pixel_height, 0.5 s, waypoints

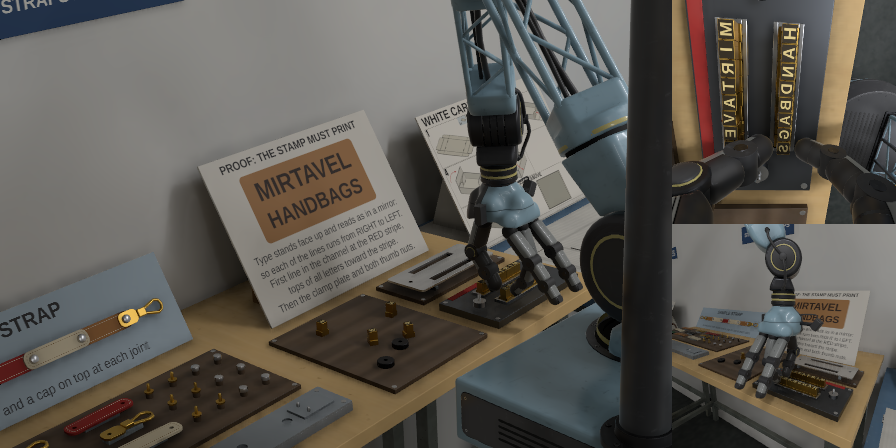R 236 767 1728, 4 100 -4, 73 -5 -68, 19, tips 0 -23 176, 30 115 164, 0 20 178, -30 116 164. Base. Camera 809, -2 35 94, 100 6 0

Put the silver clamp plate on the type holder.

R504269063500500500501t500500500i500508493m500501500r500508494 B500500500
